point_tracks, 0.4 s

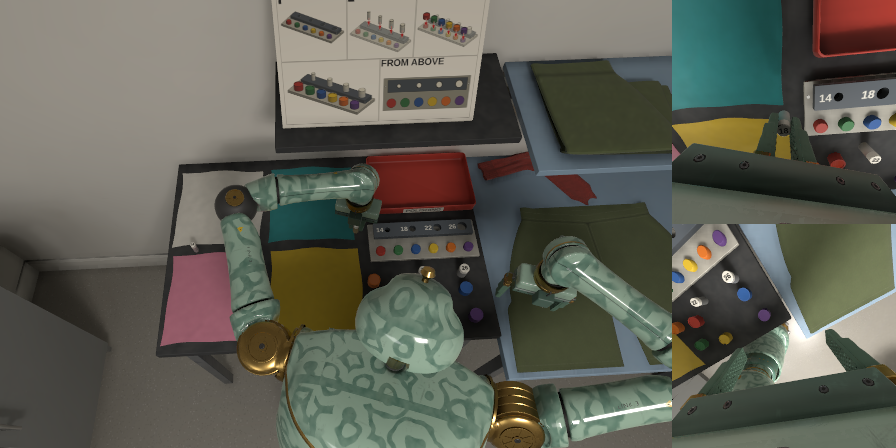R 424 165 1018, 0 46 89, 96 24 -12, 110. L 56 2 1252, -1 47 88, 97 23 -11, 17. Base. Camera 1197, 0 -46 -89
0: (548.2, 278.0, 0.911)
1: (496.3, 289.9, 1.025)
2: (555.6, 304.8, 1.010)
10: (357.8, 201.4, 1.146)
11: (362.0, 225.4, 1.249)
12: (348.9, 222.3, 1.254)
base: (0.000, 0.000, 0.000)

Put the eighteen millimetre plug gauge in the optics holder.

0: (548.3, 278.2, 0.911)
1: (496.4, 290.0, 1.025)
2: (555.6, 304.9, 1.010)
10: (392.8, 199.0, 1.153)
11: (391.4, 222.2, 1.258)
12: (384.3, 220.5, 1.260)
